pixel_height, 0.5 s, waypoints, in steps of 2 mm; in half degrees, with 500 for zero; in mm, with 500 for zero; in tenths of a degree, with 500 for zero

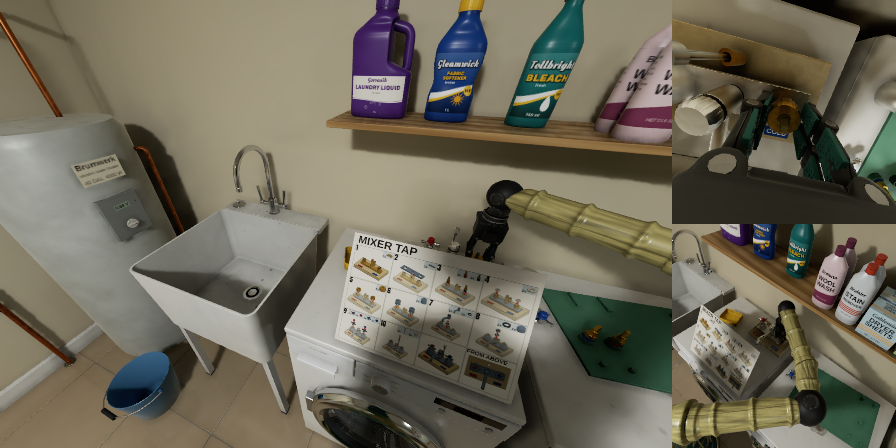R 475 534 594, 0 100 0, 91 0 -41, 39. Base. Camera 1477, 0 56 83, 100 0 0

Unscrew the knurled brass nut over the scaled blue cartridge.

R476256472500428500513 B501500500
